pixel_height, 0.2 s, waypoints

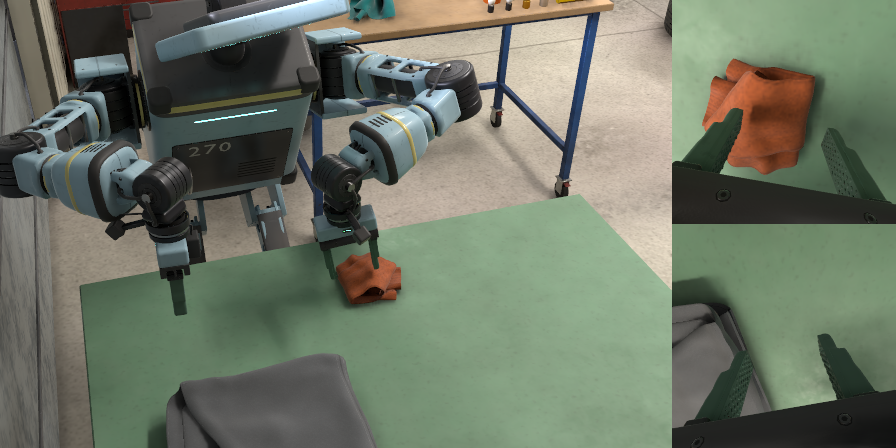R -264 927 1075, 2 100 -9, -24 9 97, 61. L 32 1026 1274, 16 99 2, -97 16 -17, 73. Base. Camera 1091, 0 59 81, 100 0 0

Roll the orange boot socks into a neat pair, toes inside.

R178295164 L353270054500500500500
